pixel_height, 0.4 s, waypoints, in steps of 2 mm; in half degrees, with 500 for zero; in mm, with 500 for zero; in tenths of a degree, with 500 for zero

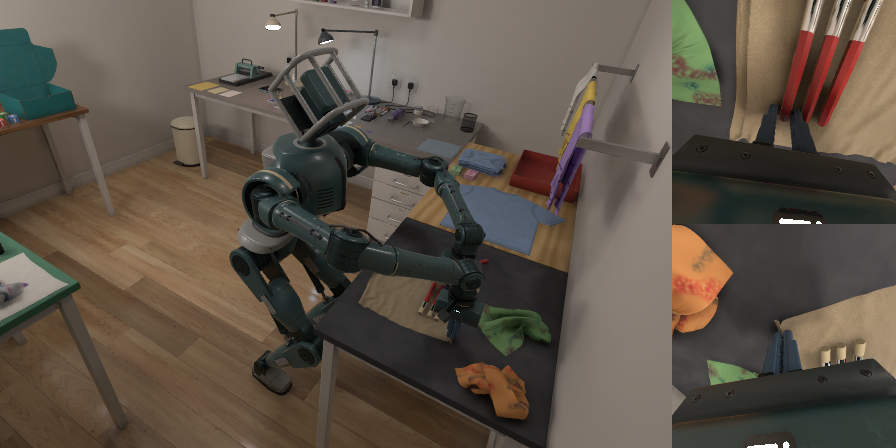R 363 810 695, 5 100 0, -86 4 51, 2. L 409 818 872, 0 100 1, -86 0 52, 20. Base. Camera 1592, 4 57 82, 100 -6 0

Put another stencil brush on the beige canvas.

R451332391500500500498 L451287390500500500510 B500500500
